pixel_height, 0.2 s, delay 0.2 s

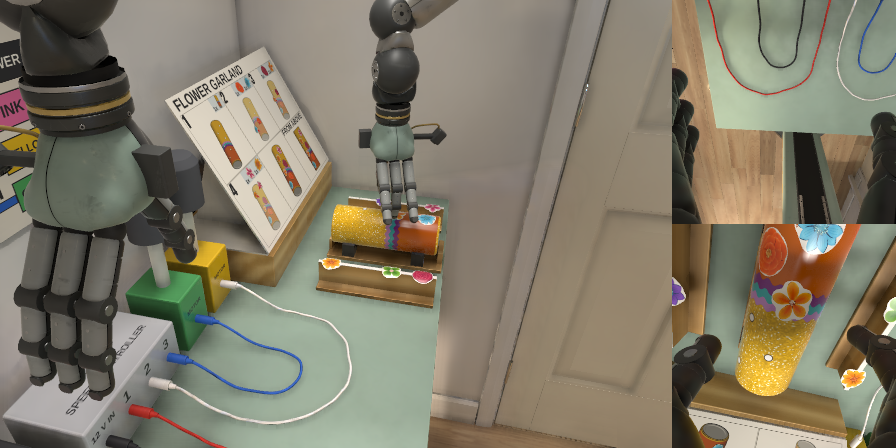R 99 423 803, 1 100 2, 13 2 -99, 93, tips 0 -57 145, 23 100 132, 0 54 147, -23 99 132. L -158 249 294, 0 100 0, 25 0 97, 126, tips 0 76 145, 23 -74 147, 0 -74 147, -23 -74 147. Base. Camera 556, 0 52 85, 100 0 0

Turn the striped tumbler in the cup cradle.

R386204107476543502501t500500500i500504496m500500500r500503497 L134299307 B500500500
